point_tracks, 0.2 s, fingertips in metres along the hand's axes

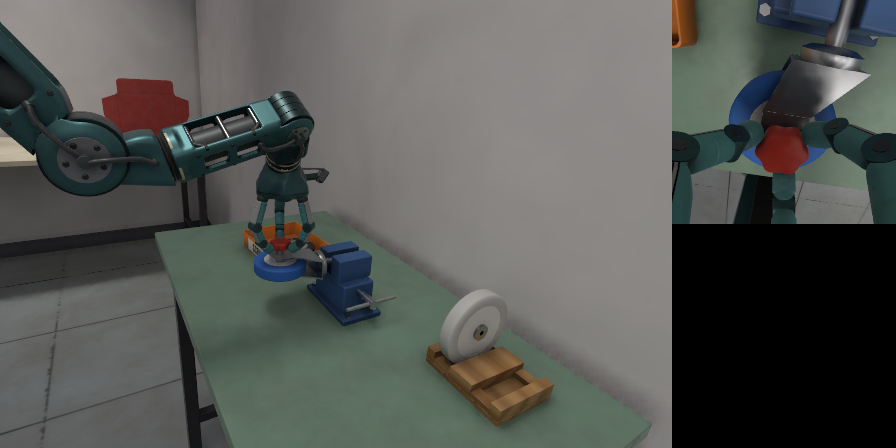R -103 35 726, -7 93 35, 19 36 -91, 34, tips 0 -26 152, 21 12 152, -22 12 152. Base. Camera 446, 6 -93 -36
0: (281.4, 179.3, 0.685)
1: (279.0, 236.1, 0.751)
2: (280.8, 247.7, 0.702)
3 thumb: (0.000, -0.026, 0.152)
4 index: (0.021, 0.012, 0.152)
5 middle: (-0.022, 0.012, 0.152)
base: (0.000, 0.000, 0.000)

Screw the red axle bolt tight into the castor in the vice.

0: (280.7, 178.6, 0.685)
1: (283.8, 237.5, 0.744)
2: (274.8, 245.0, 0.709)
3 thumb: (0.000, -0.018, 0.149)
4 index: (0.011, 0.006, 0.148)
5 middle: (-0.010, 0.005, 0.147)
